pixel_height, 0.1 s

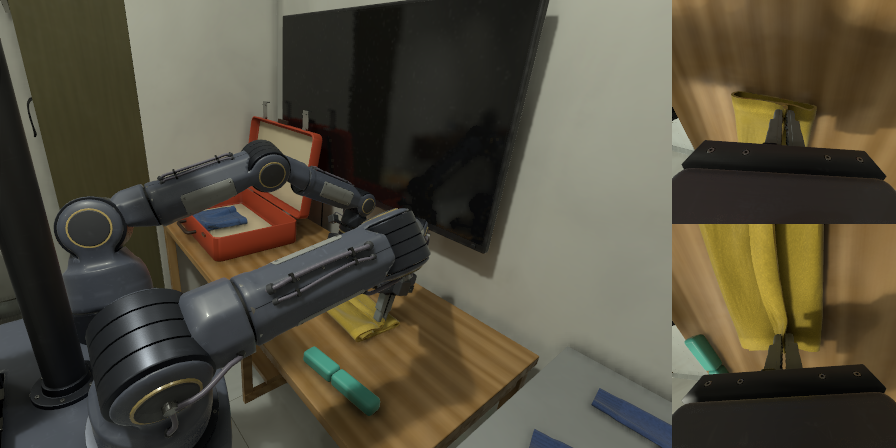R 140 547 741, -22 96 -17, 82 27 50, 4. L 35 547 919, -22 96 -17, 83 27 49, 5. Base. Camera 581, 2 39 92, 100 -6 0

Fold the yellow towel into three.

R381314034501500500520 L338274034501500500519 B500500500
